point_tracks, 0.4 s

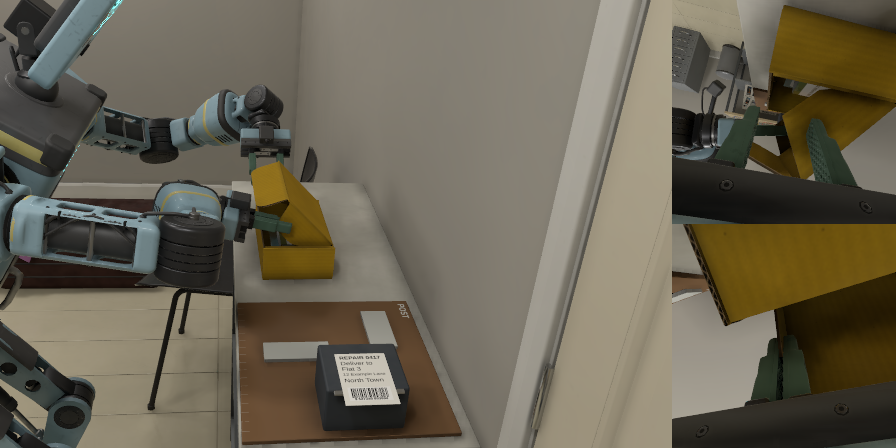R -98 3 1373, 96 20 19, -6 -51 86, 2. L -151 -98 1554, 8 87 -48, 99 0 17, 46. Base. Camera 717, 8 -90 -43
0: (222.7, 212.1, 1.351)
1: (284.1, 227.7, 1.364)
2: (284.1, 221.9, 1.383)
10: (264.2, 133.9, 1.612)
11: (281.1, 178.5, 1.560)
12: (250.8, 178.1, 1.548)
base: (0.000, 0.000, 0.000)

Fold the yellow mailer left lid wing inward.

0: (222.4, 214.0, 1.352)
1: (283.8, 229.1, 1.367)
2: (283.7, 223.9, 1.384)
10: (263.7, 133.1, 1.613)
11: (289.0, 178.3, 1.565)
12: (241.4, 177.3, 1.546)
